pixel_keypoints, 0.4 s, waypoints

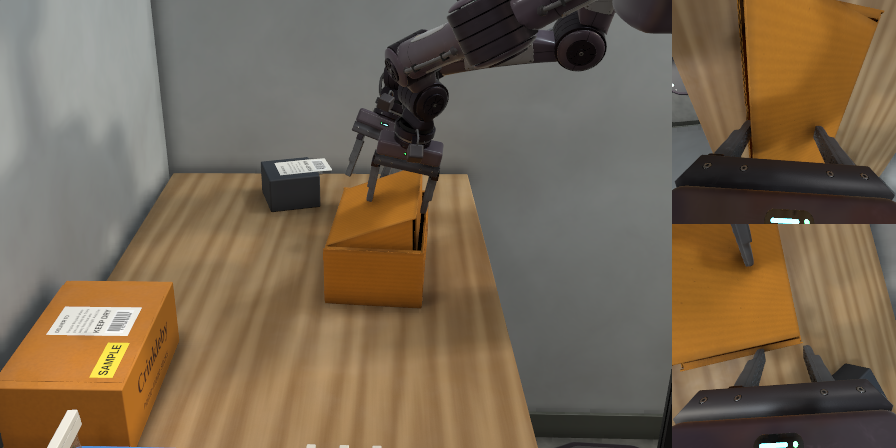R 57 -93 1608, -36 92 12, -92 -37 10, 54. L 111 -44 1478, -16 81 56, -97 -22 4, 87. Base. Camera 1501, -2 -91 -42

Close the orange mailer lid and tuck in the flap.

R553346501549444502511421502 L571378502535459503590473500
